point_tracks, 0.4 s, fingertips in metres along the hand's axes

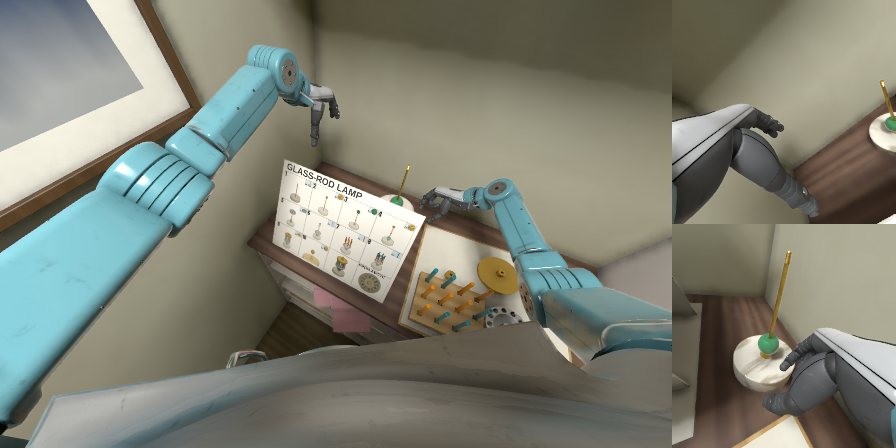R 300 -37 749, -42 60 68, -26 -79 55, 26, tips 15 18 125, 15 75 126, 7 43 74. L -29 -259 603, 10 47 88, -47 80 -38, 96, tips 15 12 123, 21 -106 124, 4 -106 125. Base. Camera 701, 0 -57 -82
0: (452.8, 186.2, 0.668)
1: (428.2, 217.2, 0.736)
2: (421.6, 206.7, 0.761)
3 thumb: (0.015, 0.018, 0.125)
4 index: (0.015, 0.075, 0.126)
5 middle: (0.007, 0.043, 0.074)
10: (316.6, 81.0, 0.497)
11: (313.3, 141.0, 0.581)
12: (334.2, 113.4, 0.625)
13 thumb: (0.015, 0.012, 0.123)
14 index: (0.021, -0.106, 0.124)
15 middle: (0.004, -0.106, 0.125)
base: (0.000, 0.000, 0.000)

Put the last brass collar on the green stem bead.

0: (473.2, 207.2, 0.644)
1: (449.9, 239.9, 0.707)
2: (439.4, 229.1, 0.730)
3 thumb: (0.014, 0.018, 0.125)
4 index: (0.015, 0.076, 0.126)
5 middle: (0.007, 0.043, 0.075)
10: (316.6, 81.0, 0.497)
11: (313.4, 141.0, 0.581)
12: (334.2, 113.4, 0.625)
